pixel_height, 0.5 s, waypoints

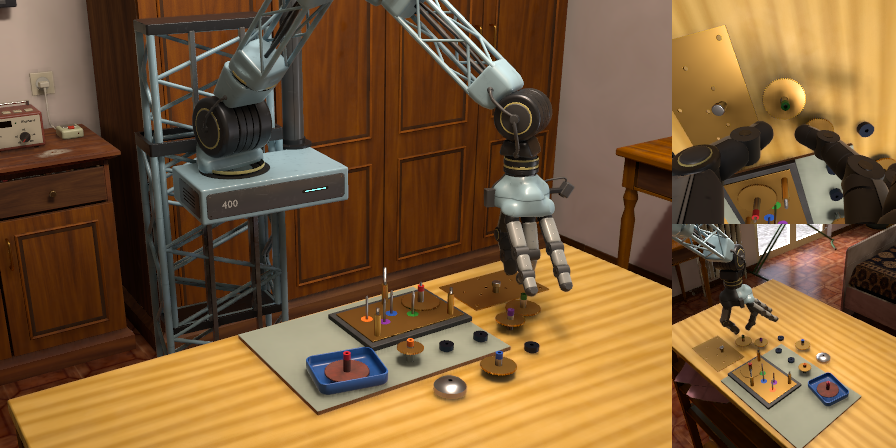R 318 610 1387, 1 100 -6, 22 -6 -97, 22, tips 0 -23 176, 30 124 157, 0 22 178, -30 122 160. Camera 699, 0 35 94, 100 1 0

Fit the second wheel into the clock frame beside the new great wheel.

R524278067499499499501t500499500i500500500m500500500r500504497
